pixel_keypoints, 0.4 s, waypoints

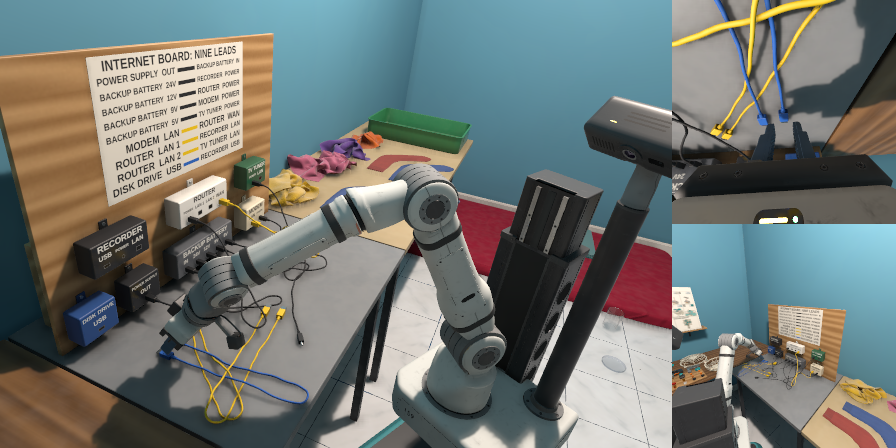R -319 231 883, -58 60 56, -38 41 -83, 25. Base. Camera 1457, 10 -88 -47

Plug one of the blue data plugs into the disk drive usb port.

R357645526340677523324698523 B500500500
